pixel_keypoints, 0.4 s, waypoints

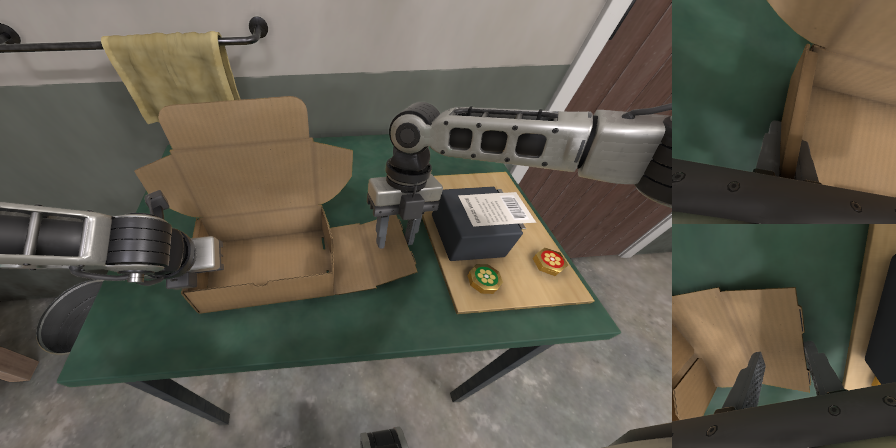R 110 27 558, -2 79 61, 98 -10 16, 45. L -240 76 548, -6 25 97, 99 -12 10, 9. Base. Head -8 50. Camera 486, 0 -64 -76

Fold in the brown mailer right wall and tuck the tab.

R582435430535509451565511468 L339551512374562509362565510 B500500500
